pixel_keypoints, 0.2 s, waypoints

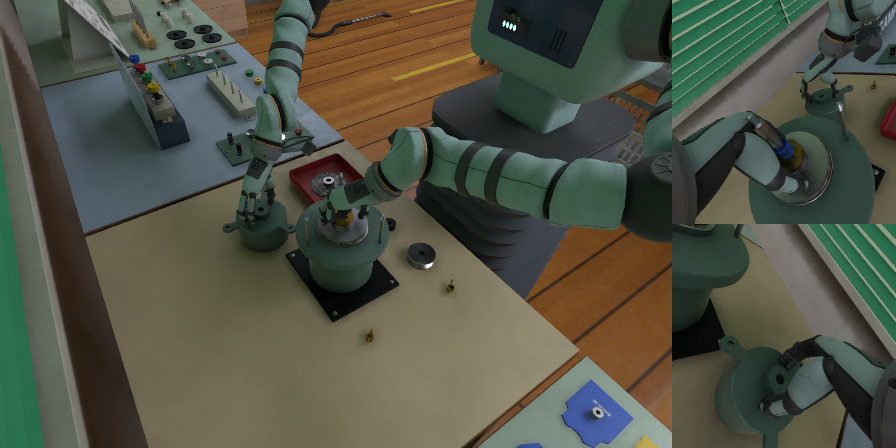R -158 -30 864, -1 68 73, -52 62 -59, 52, tips 13 7 104, 20 72 106, 5 72 105. L 13 -12 736, -6 48 88, 98 -16 15, 36, tips 12 -6 105, 12 -73 105, 5 -37 62. Base. Camera 686, 2 -69 -73

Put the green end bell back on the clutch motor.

R417412503436462505413496501t500500500i500500500m500500500 L512432500520485499492491501t500500500i500500500m500500501 B500500500
